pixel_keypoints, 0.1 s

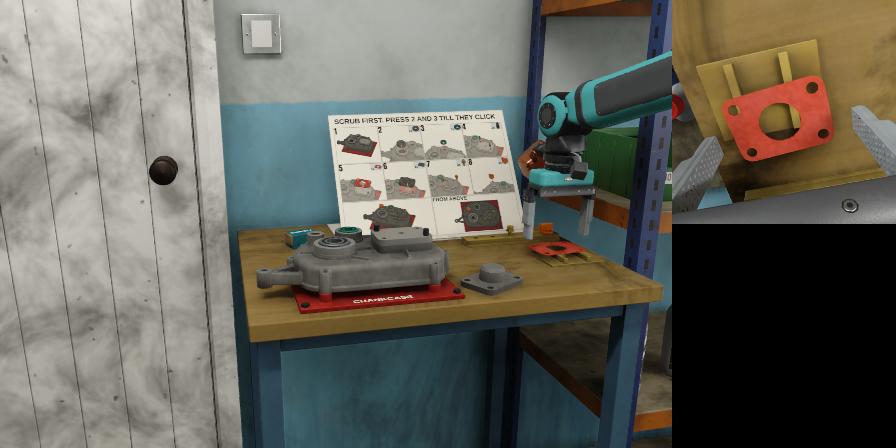R 431 13 1140, 0 97 25, -98 6 -20, 110. Camera 360, -2 -97 -25

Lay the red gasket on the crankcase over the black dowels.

R724423503749510502688516505
